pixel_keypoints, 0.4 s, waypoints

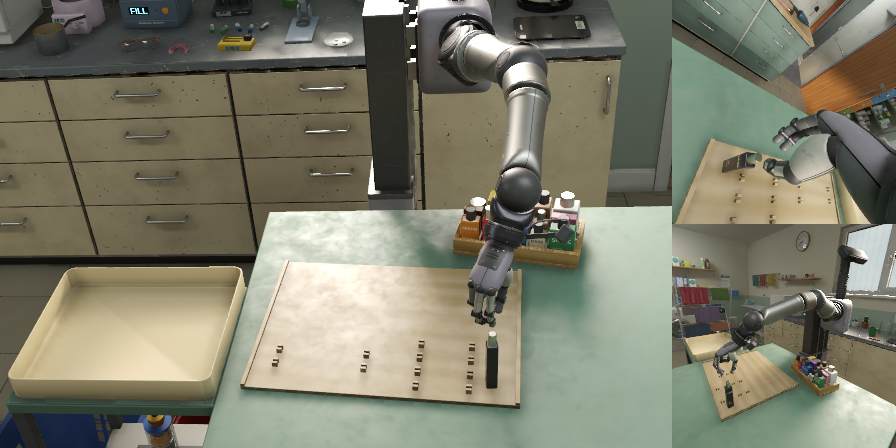R 251 143 1406, 9 82 57, -61 50 -62, 20, tips 13 23 104, 20 56 105, 5 56 105, -8 34 56. Base. Camera 1102, -8 -82 -57

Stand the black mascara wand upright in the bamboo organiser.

R656547503662624504648648502t500499500i500500500m500499500r500500499 B500500500
